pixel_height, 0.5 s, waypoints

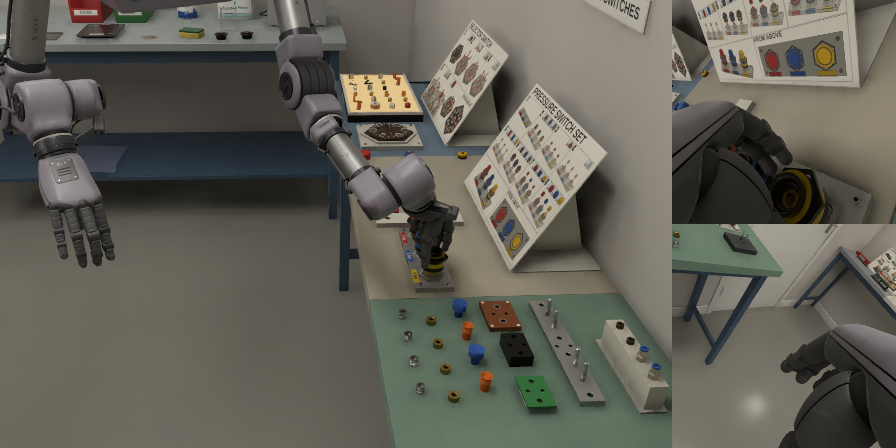R -382 568 962, 0 100 0, 56 0 -83, 96, tips 15 -12 123, 26 105 124, 5 106 125, -16 106 122, -40 102 103. L 201 715 1173, 0 100 -1, -51 -1 -86, 62, tips 15 -8 124, 24 -85 125, 5 -86 125, -11 -40 66, -27 -38 59. Base. Camera 781, 1 49 87, 100 -1 0

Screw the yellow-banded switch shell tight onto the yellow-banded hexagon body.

R090238213500500500500t500500500i500500500m500500500r500500500l500500500 L433250068501461500499t500500500i500500500m500500500r500500500l500500500 B500500500
